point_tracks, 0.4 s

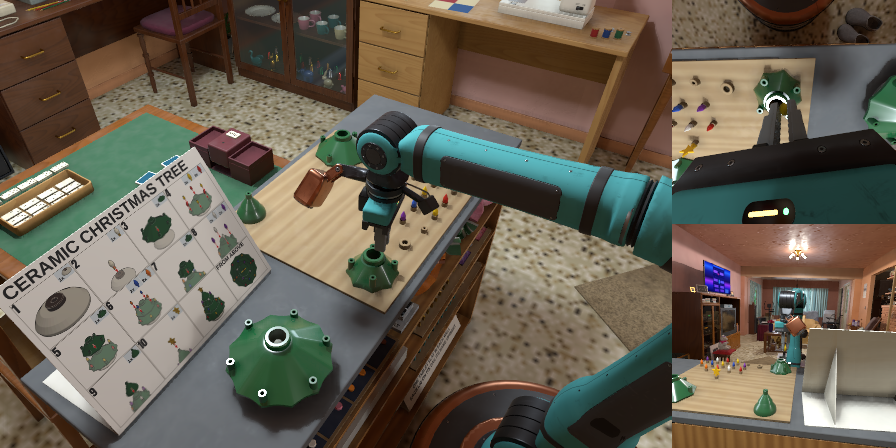R 88 34 983, 1 73 68, -37 63 -68, 11. Camera 812, -1 -74 -67
0: (384.3, 192.0, 0.901)
1: (383.5, 235.3, 0.994)
2: (378.5, 246.0, 0.972)

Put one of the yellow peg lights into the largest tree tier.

0: (345.9, 225.2, 0.827)
1: (347.9, 269.7, 0.917)
2: (342.3, 280.9, 0.898)
